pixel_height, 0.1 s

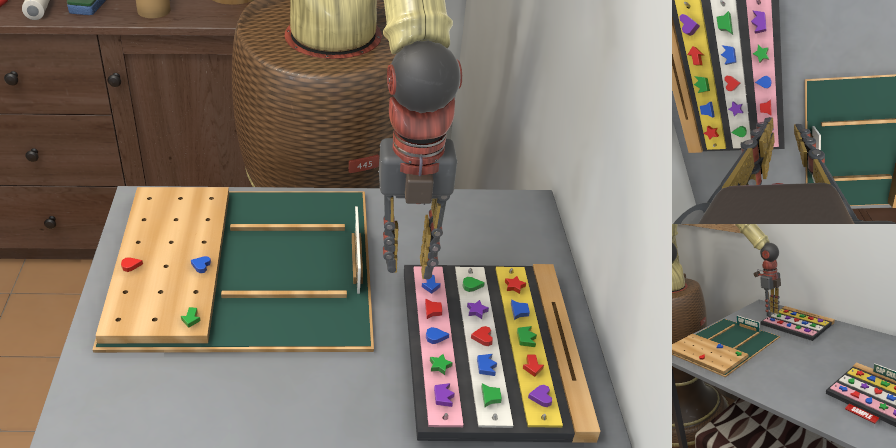R 106 771 859, 0 100 -1, -100 0 0, 33. Base. Camera 871, 0 64 77, 100 -1 0

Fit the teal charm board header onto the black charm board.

R380236099501500501500 B500500500
